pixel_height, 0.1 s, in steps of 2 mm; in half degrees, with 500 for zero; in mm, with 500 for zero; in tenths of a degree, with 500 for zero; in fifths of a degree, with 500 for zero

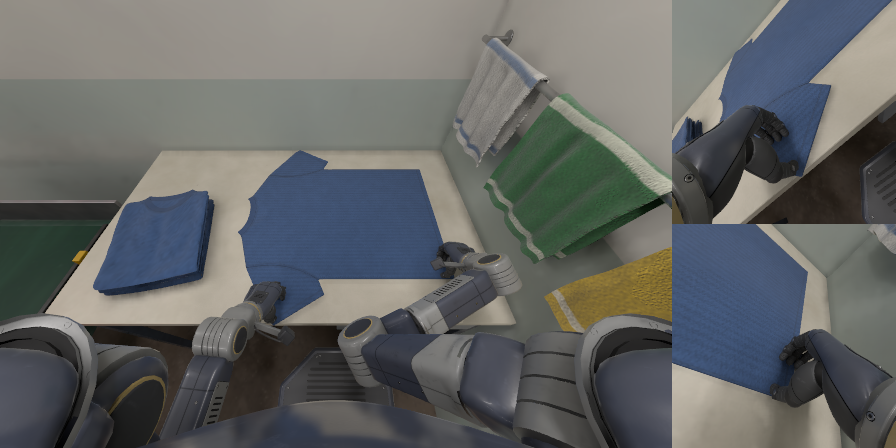R 329 639 297, 0 100 0, 14 0 99, 40, tips 15 19 124, 21 74 125, 4 75 125, -12 75 122, -28 77 109. L -163 639 174, 0 100 0, -18 0 -98, 41, tips 15 -19 124, 21 -74 125, 4 -74 125, -12 -75 122, -28 -77 109. Base. Head 0 54. Camera 1454, 0 81 58, 100 0 0

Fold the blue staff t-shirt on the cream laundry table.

R441265407500500500482t501516497i500492499m500496499r500495500l500495500 L276306407499500500480t501482496i500507499m500504499r500505500l500504500
